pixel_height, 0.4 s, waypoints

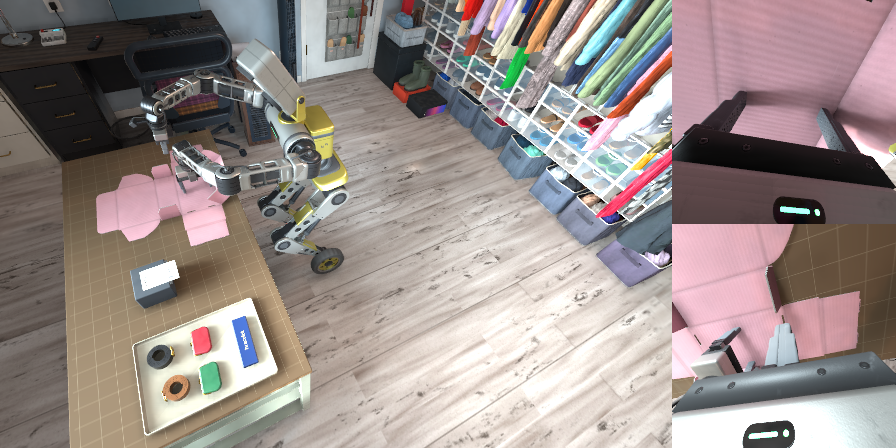R -656 969 1087, -9 99 -4, -41 0 91, 0. L -534 1089 999, 0 100 0, 91 0 41, 99. Base. Camera 1104, 5 80 60, 100 -6 0

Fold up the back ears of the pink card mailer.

R146160099494500515501 L197188003500500500501 B500500500
